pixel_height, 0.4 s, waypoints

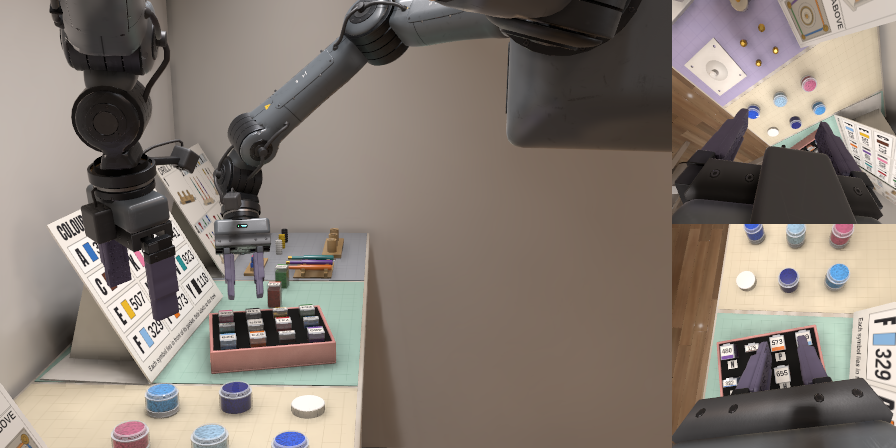R -159 405 1182, 8 84 -53, -99 -1 -17, 37. L -226 268 792, 1 98 20, -69 -14 72, 94. Base. Camera 533, 0 24 97, 100 1 0

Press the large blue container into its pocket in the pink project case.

R264273149500500500543 L140289265 B500500500
